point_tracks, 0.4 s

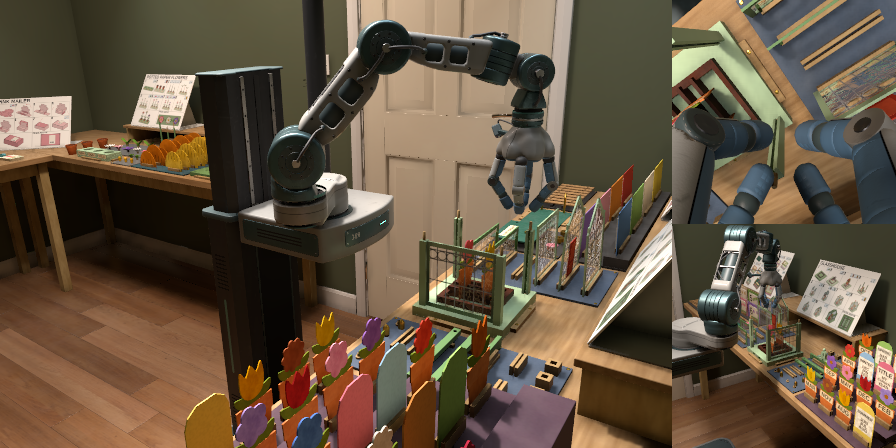R 382 -45 1170, 4 94 33, 90 11 -41, 30, tips 0 -25 157, 25 0 157, 0 25 158, -25 0 158. Base. Camera 552, -4 -95 -32
0: (524.6, 143.8, 1.131)
1: (507.8, 200.3, 1.181)
2: (533.0, 202.5, 1.160)
3: (0.000, -0.025, 0.157)
4: (0.025, 0.000, 0.157)
5: (0.000, 0.025, 0.158)
6: (-0.025, 0.000, 0.158)
base: (0.000, 0.000, 0.000)

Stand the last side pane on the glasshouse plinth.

0: (549.4, 140.3, 1.191)
1: (533.3, 195.8, 1.229)
2: (556.4, 194.7, 1.230)
5: (0.000, 0.025, 0.157)
6: (-0.025, 0.000, 0.157)
